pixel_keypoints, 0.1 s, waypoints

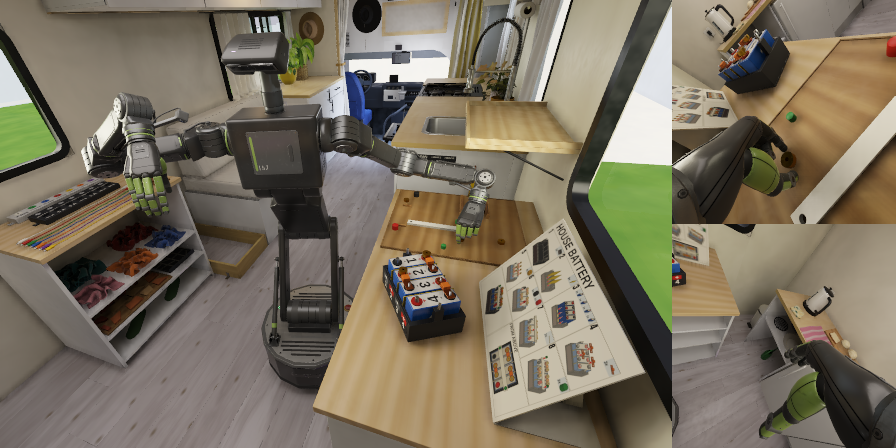R -422 -62 754, 6 83 56, 32 51 -79, 96, tips 15 -12 123, 21 106 124, 4 106 125, -13 107 122, -28 104 102. L 464 49 1125, 7 83 56, 61 -48 64, 19, tips 15 -23 125, 15 -71 126, 6 -44 74, -10 -40 66, -21 -39 60. Base. Camera 726, -7 -83 -56

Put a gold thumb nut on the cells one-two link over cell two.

R311392499333447499327478499t500500500 L629477500624515497623521503t500496500i500505499m500500500r501500498l500500500 B500500500
